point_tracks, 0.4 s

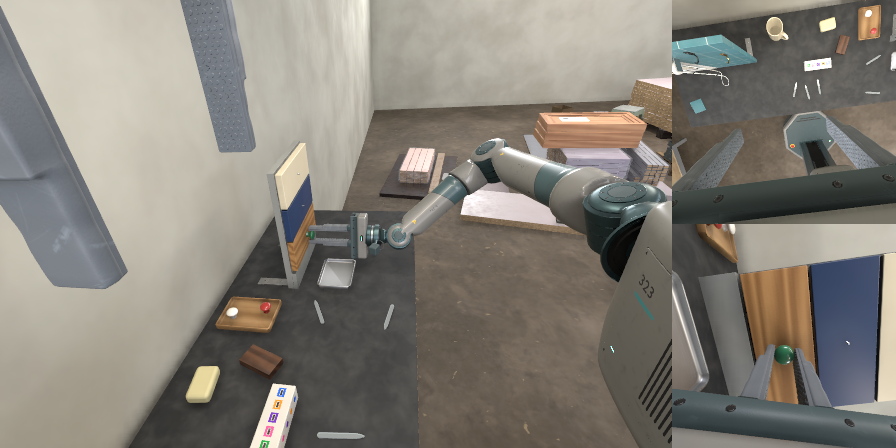R -70 32 1093, -98 -2 18, -3 -96 -26, 29. L -80 -26 185, 8 86 51, 16 -52 84, 128. Base. Camera 691, -8 -86 -51
0: (351.2, 234.5, 1.071)
1: (312.6, 241.0, 1.099)
2: (311.9, 225.7, 1.086)
10: (74.4, -149.4, 0.123)
11: (235.9, 130.2, 0.247)
12: (66.8, 259.7, 0.123)
base: (0.000, 0.000, 0.000)

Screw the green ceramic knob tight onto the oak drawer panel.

0: (351.0, 234.2, 1.071)
1: (310.8, 238.7, 1.078)
2: (313.3, 228.2, 1.107)
10: (74.2, -149.6, 0.123)
11: (235.8, 130.1, 0.247)
12: (66.6, 260.1, 0.123)
